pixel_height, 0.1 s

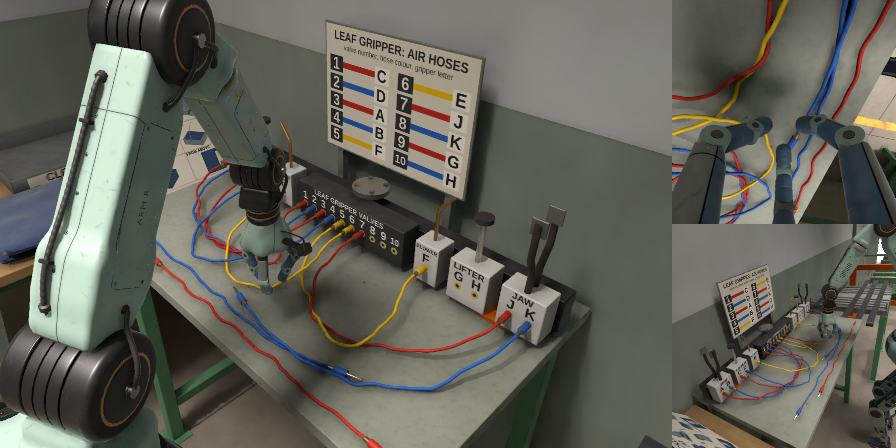R -128 667 833, 1 100 7, -90 4 -43, 30, tips 0 -23 147, 20 11 147, -20 11 147. Base. Camera 752, 0 54 84, 100 0 0

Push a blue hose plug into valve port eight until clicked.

R253286057495486500500t500500500i500500500m499501500 B500500500
